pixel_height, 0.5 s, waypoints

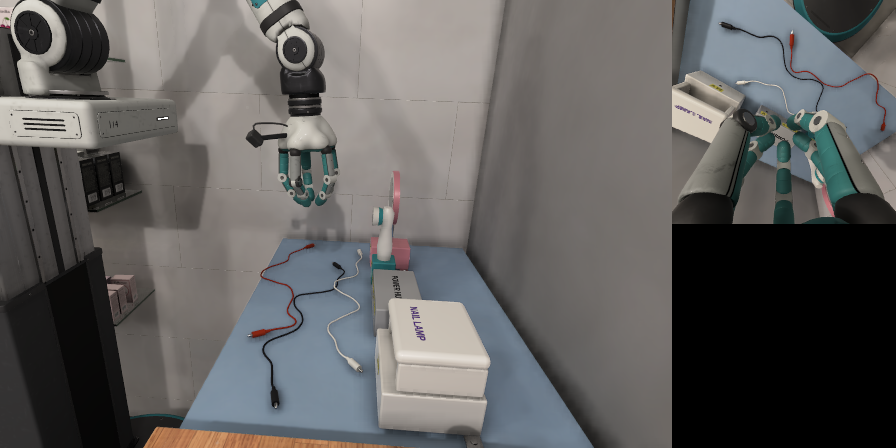R -40 185 704, 9 100 0, 41 -4 91, 24, tips 0 -20 147, 19 -6 147, 12 16 147, -12 16 146, -19 -6 147. Base. Camera 467, 1 32 95, 100 -4 0

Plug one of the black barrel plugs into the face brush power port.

R321214235510565485500t500501500i500500500m500500500r500500500l500500500 B500500500
